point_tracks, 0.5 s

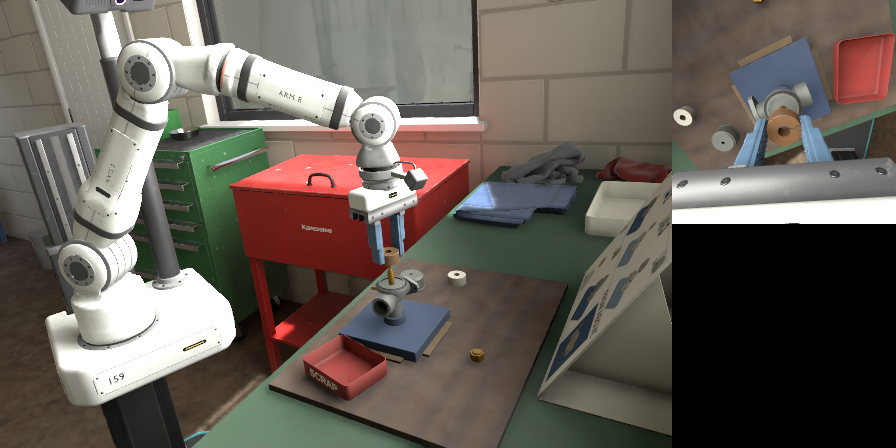R 89 48 869, 12 93 34, -78 30 -54, 36. Base. Camera 1348, -12 -93 -35
0: (380.9, 183.9, 0.828)
1: (398.9, 245.7, 0.884)
2: (375.3, 256.6, 0.854)
base: (0.000, 0.000, 0.000)

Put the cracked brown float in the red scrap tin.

0: (344.2, 200.7, 0.759)
1: (364.4, 267.4, 0.814)
2: (341.4, 278.2, 0.788)
